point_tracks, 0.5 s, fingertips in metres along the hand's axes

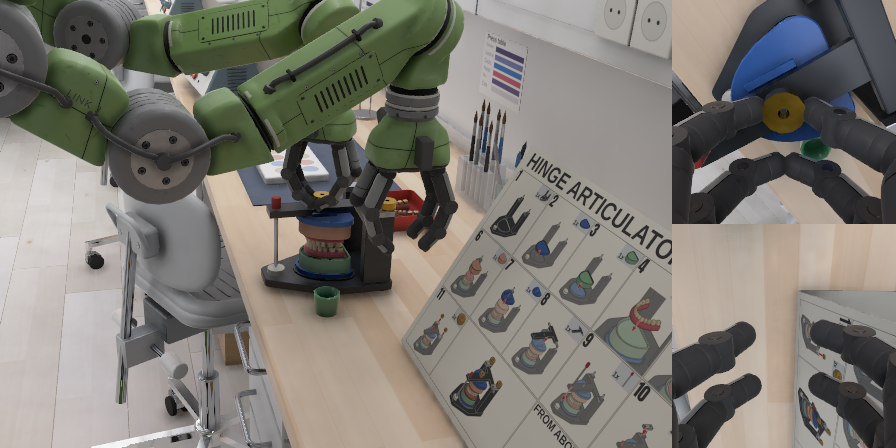R 78 13 914, -4 91 41, 95 -9 29, 32, tips 19 -24 146, 18 24 147, -18 23 146, -18 -23 147. L -24 -37 1086, -4 91 40, 96 15 -25, 18, tips 19 17 146, 18 -18 146, -18 -5 142, -18 7 142. Base. Camera 1396, 4 -91 -41
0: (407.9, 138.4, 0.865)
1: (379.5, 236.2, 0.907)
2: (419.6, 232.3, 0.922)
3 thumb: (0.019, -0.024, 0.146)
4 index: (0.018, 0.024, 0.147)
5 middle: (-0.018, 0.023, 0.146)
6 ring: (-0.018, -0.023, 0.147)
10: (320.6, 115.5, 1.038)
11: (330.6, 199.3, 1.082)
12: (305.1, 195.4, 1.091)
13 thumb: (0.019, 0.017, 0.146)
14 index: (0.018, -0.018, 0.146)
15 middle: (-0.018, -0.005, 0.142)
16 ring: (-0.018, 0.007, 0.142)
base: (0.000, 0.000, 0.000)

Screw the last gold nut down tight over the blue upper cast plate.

0: (407.9, 138.4, 0.866)
1: (379.5, 236.3, 0.907)
2: (419.9, 232.3, 0.922)
3 thumb: (0.018, -0.024, 0.146)
4 index: (0.018, 0.025, 0.147)
5 middle: (-0.018, 0.024, 0.146)
6 ring: (-0.018, -0.023, 0.146)
10: (311.7, 112.7, 1.051)
11: (309.8, 196.6, 1.089)
12: (308.5, 190.4, 1.111)
13 thumb: (0.019, 0.002, 0.140)
14 index: (0.018, 0.004, 0.137)
15 middle: (-0.018, 0.003, 0.139)
16 ring: (-0.018, -0.001, 0.138)
